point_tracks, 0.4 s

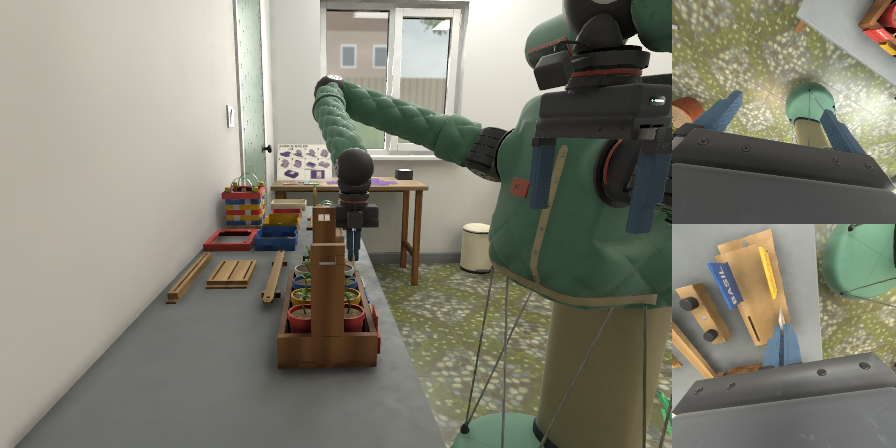R 41 74 952, 0 97 23, 100 -1 5, 3. L 264 -17 427, 0 97 23, -30 -22 93, 110. Base. Camera 351, 1 -97 -23
0: (352.9, 204.7, 0.924)
1: (347.5, 254.3, 0.951)
2: (356.9, 254.2, 0.953)
10: (599.9, 89.0, 0.399)
11: (535.3, 197.2, 0.487)
12: (644.1, 220.3, 0.366)
base: (0.000, 0.000, 0.000)

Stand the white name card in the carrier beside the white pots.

0: (352.8, 200.1, 0.923)
1: (347.9, 249.9, 0.950)
2: (356.3, 249.8, 0.951)
10: (599.7, 89.2, 0.398)
11: (535.2, 197.3, 0.487)
12: (643.9, 220.6, 0.366)
